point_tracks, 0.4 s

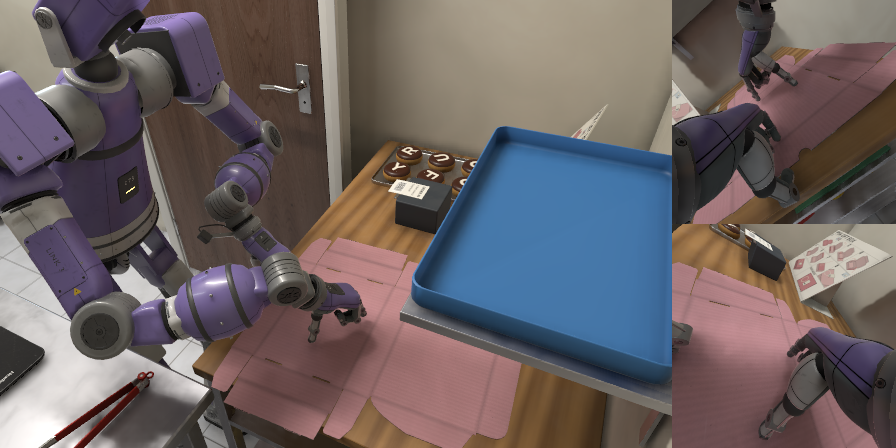R 5 201 1023, 5 79 62, 86 -35 37, 72, tips 15 -12 123, 16 106 123, 6 44 74, -10 40 66. L -131 143 1128, 10 80 59, -84 -25 49, 29, tips 16 -16 107, 16 -77 107, 6 -44 75, -10 -40 66. Base. Camera 818, -4 -79 -62
0: (334.5, 280.5, 0.949)
1: (317.3, 333.3, 1.005)
2: (356.9, 314.0, 1.040)
3: (0.015, -0.012, 0.123)
4: (0.016, 0.106, 0.123)
5: (0.006, 0.044, 0.074)
6: (-0.010, 0.040, 0.066)
10: (265.6, 245.7, 1.058)
11: (266.9, 284.6, 1.140)
12: (284.3, 291.5, 1.117)
13: (0.016, -0.016, 0.107)
14: (0.016, -0.077, 0.107)
15: (0.006, -0.044, 0.075)
16: (-0.010, -0.040, 0.066)
base: (0.000, 0.000, 0.000)

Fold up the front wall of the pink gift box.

0: (334.8, 283.4, 0.953)
1: (317.4, 335.9, 1.010)
2: (356.8, 316.6, 1.045)
3: (0.016, -0.013, 0.123)
10: (265.7, 245.6, 1.059)
11: (266.8, 284.4, 1.141)
12: (284.4, 291.4, 1.117)
14: (0.016, -0.078, 0.107)
15: (0.006, -0.044, 0.074)
16: (-0.010, -0.040, 0.065)
